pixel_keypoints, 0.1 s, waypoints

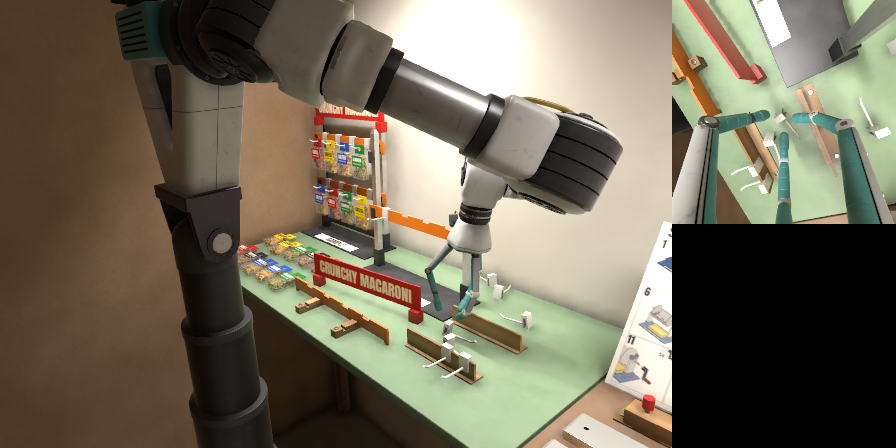R 249 180 1018, -9 93 37, 94 20 -27, 34, tips 0 -31 200, 17 10 200, -17 10 200. Base. Camera 572, -6 -95 -32

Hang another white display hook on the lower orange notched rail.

R628550499602621500631632498t500500500i501501500m500500500 B500500500
